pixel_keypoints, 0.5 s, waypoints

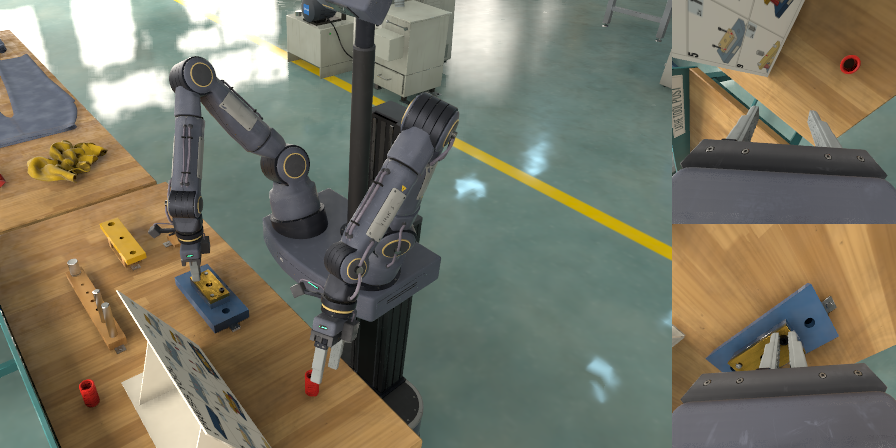R -372 133 1556, -2 82 58, -13 -57 81, 12. L -20 288 1158, -18 96 21, 40 -12 91, 70. Base. Camera 1087, 2 -81 -58

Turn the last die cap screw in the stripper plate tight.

R355519500357575506364571495 L500631500 B500500500
